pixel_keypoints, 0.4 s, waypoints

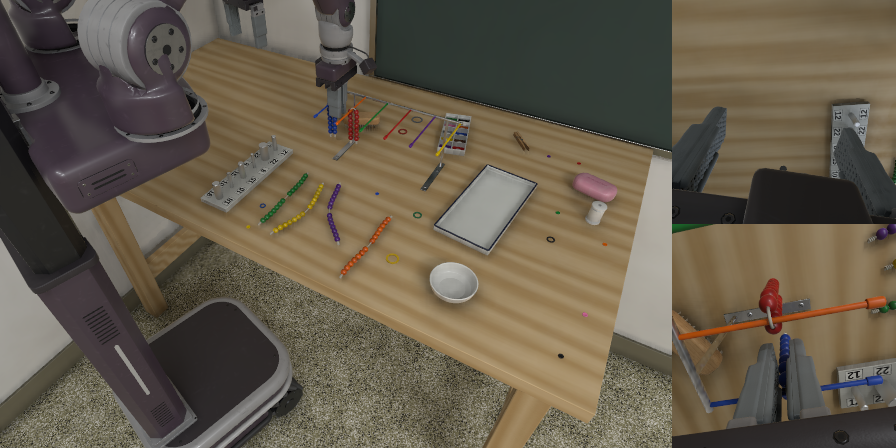R 4 -264 1068, 2 71 70, -52 60 -60, 12. L -209 -448 1099, 3 71 70, 68 50 -53, 94. Base. Camera 1478, -3 -71 -70

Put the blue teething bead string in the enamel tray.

R503176414506259419501266424 L403141500 B500500500
